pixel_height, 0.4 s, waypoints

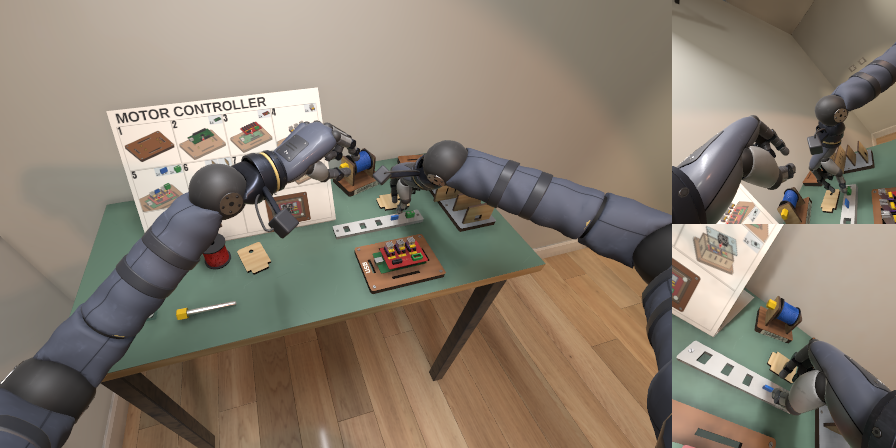R 142 496 551, -2 100 6, -20 -6 98, 7, tips 15 31 124, 15 63 125, 6 43 74, -10 40 66, -22 39 60. L 22 317 452, 58 65 50, -49 76 -42, 5, tips 15 -32 124, 15 -62 126, 6 -44 74, -10 -40 66, -21 -39 60. Base. Head -14 46. Camera 558, 0 71 70, 100 0 0

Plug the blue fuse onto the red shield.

R395210039503500500499t500500500i500500500m500500500r500500500l501500500 L348163242500500500501t500500500i500500500m500501500r500500500l500500500
